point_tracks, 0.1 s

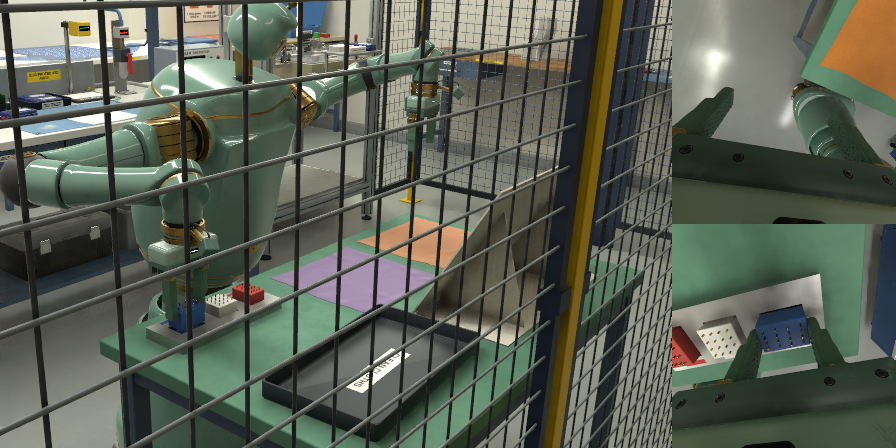R -251 139 1319, -3 94 33, -62 24 -75, 51. L 216 -207 2003, -3 95 32, -47 27 -84, 110. Base. Camera 615, 3 -95 -32
0: (182.6, 238.6, 1.279)
1: (200.6, 299.4, 1.345)
2: (168.2, 312.8, 1.292)
10: (423.3, 94.1, 1.965)
11: (410.3, 146.2, 1.949)
12: (429.6, 136.8, 2.058)
base: (0.000, 0.000, 0.000)

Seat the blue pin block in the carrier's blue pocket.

0: (182.7, 243.9, 1.284)
1: (198.3, 305.2, 1.346)
2: (170.9, 316.7, 1.301)
10: (423.4, 94.2, 1.965)
11: (410.4, 146.2, 1.949)
12: (429.6, 136.9, 2.058)
